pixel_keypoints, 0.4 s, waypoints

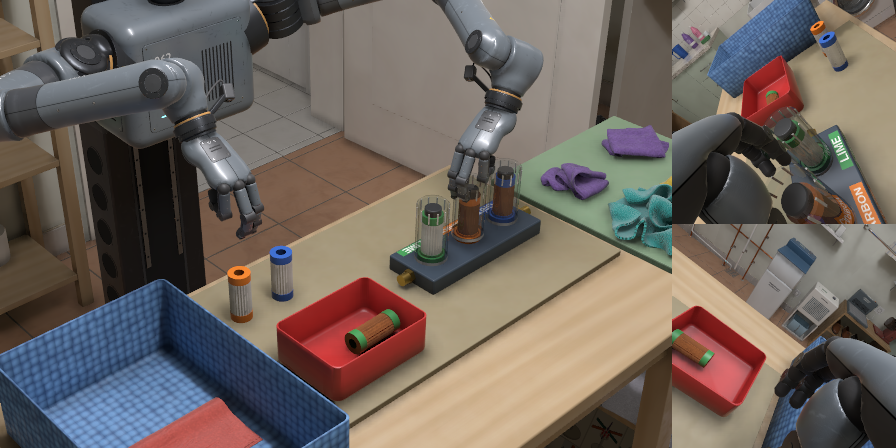R -155 -9 1705, 1 84 54, 65 40 -65, 49, tips 17 14 123, 26 79 125, 6 80 125, -13 40 67. L 239 -74 1965, 1 84 54, 57 -45 69, 67, tips 16 -5 124, 27 -89 125, 6 -89 125, -13 -40 66. Base. Camera 1990, -1 -84 -54

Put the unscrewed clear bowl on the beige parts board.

R393387500385476500411503500t500500500i500500500r500500500 L637346500656435487611440513t500501500i500500500m500500500r500500500 B500500500
